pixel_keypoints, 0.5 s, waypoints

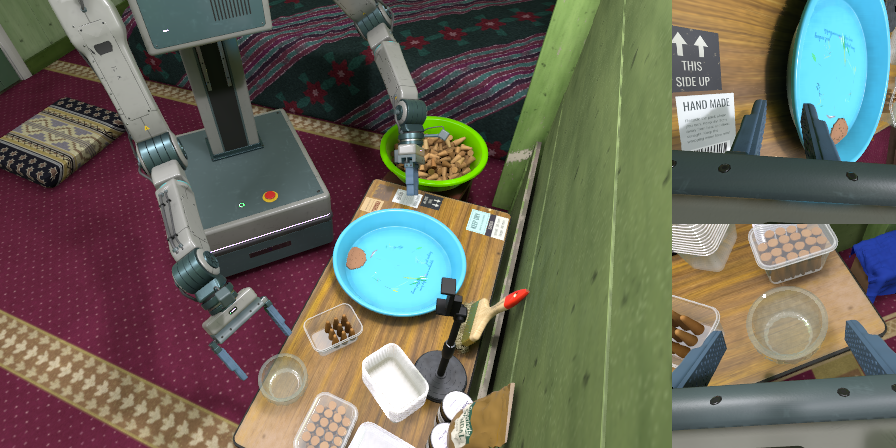R -143 254 882, 61 78 14, -66 59 -47, 110. L 207 -89 1197, 3 100 5, -40 6 -92, 32. Camera 927, -5 -65 -76

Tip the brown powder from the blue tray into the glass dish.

R389620500451654500403724500 L570393486572460488572460491
